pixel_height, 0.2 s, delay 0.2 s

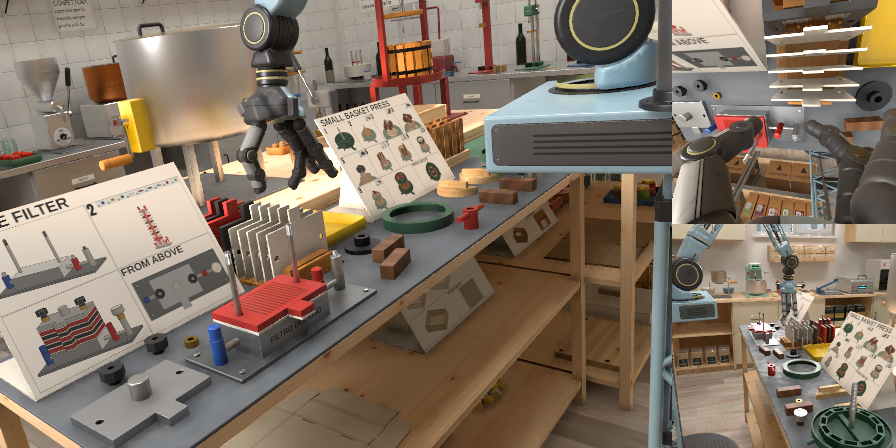R -149 256 1131, -10 99 -14, 70 17 69, 57, tips 0 -41 176, 30 124 157, 0 39 178, -30 119 162. Base. Camera 472, -4 30 95, 99 13 0

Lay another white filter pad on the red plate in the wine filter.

R289188187489484461501t500500500i500500500m500501500r500506494 B500500500
